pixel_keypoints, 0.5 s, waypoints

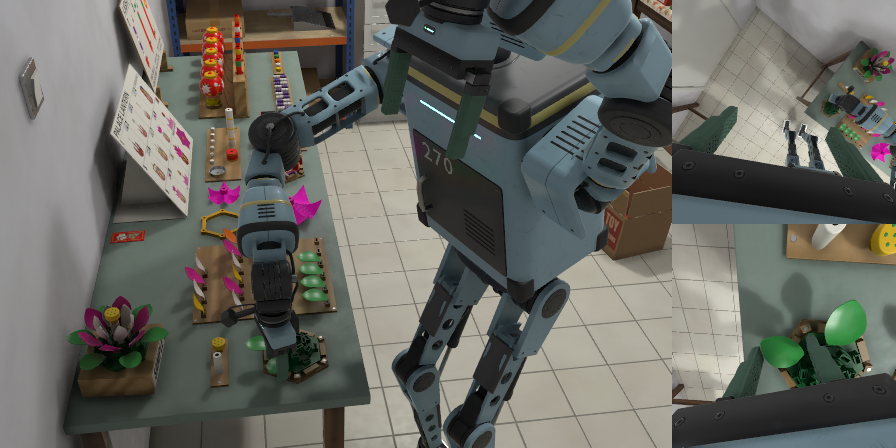R -117 274 1396, 0 83 56, -40 -52 76, 54. L 97 -111 790, -18 86 48, -52 -50 69, 110. Base. Camera 1084, 0 -81 -59

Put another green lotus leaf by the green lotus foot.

R441562501448652501441615503 L613191500 B500500500
